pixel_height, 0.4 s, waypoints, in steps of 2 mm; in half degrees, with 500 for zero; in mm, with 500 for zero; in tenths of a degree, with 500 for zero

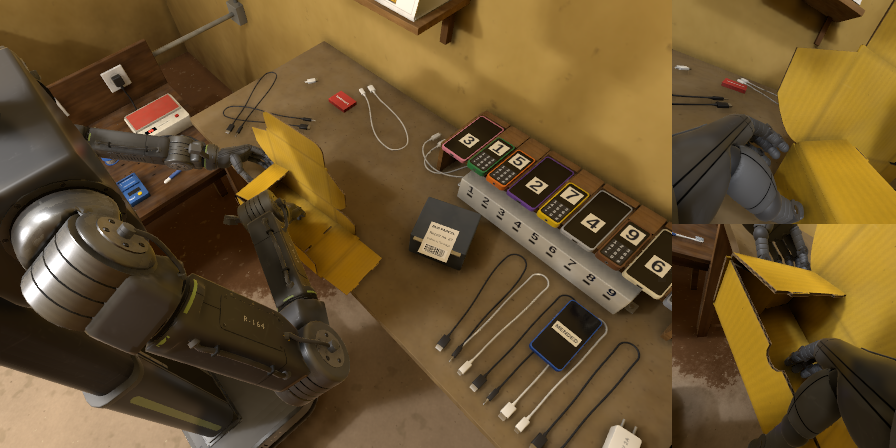R -193 797 496, -6 99 -13, 22 14 97, 81, tips 13 -7 103, 18 89 104, 3 90 105, -10 90 102, -23 88 86. L -248 761 651, 73 41 -55, -61 1 -80, 52, tips 4 -8 104, 18 -73 106, 3 -74 105, -11 -70 102, -23 -69 92. Base. Camera 1668, -7 84 54, 100 9 0

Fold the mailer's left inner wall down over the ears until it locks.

R283236428492499504499t499501500i500500500m508497503r500500500l500500500 L263172453500495500512t512509501i500496500m500497500r500493500l500491499 B500500500
